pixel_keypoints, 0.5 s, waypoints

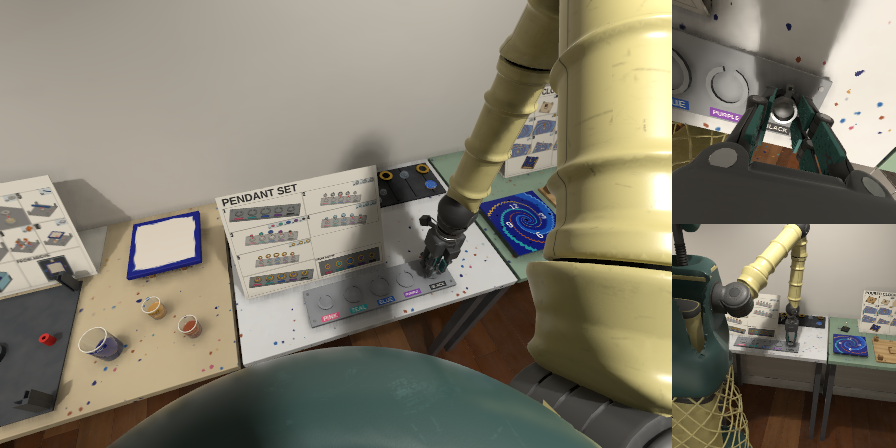R 277 115 889, 0 63 77, 95 -23 19, 30. Base. Head -16 51. Camera 1637, 0 -63 -78

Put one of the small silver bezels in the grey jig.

R605527515588566515600560513 B500500500
